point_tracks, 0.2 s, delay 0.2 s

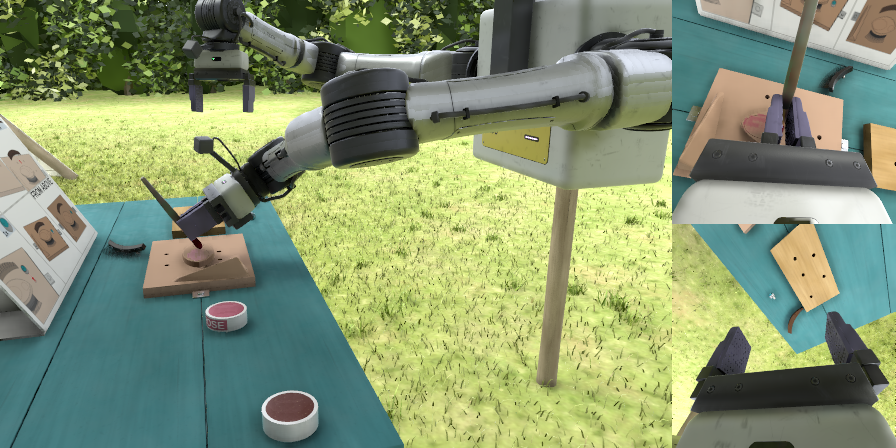R -224 -233 1100, -1 99 16, -99 -4 15, 94. L -238 3 900, -80 58 -14, -34 -26 90, 9. Base. Camera 330, -1 -96 -29
0: (220.3, 42.0, 1.081)
1: (249.3, 105.2, 1.091)
2: (194.1, 104.9, 1.108)
10: (249.3, 182.7, 0.916)
11: (187.3, 222.8, 0.913)
12: (189.1, 227.4, 0.887)
base: (0.000, 0.000, 0.000)

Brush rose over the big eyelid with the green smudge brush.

0: (220.4, 42.0, 1.082)
1: (249.4, 105.1, 1.092)
2: (194.2, 104.8, 1.109)
10: (247.9, 181.4, 0.932)
11: (187.1, 221.1, 0.925)
12: (188.3, 224.3, 0.907)
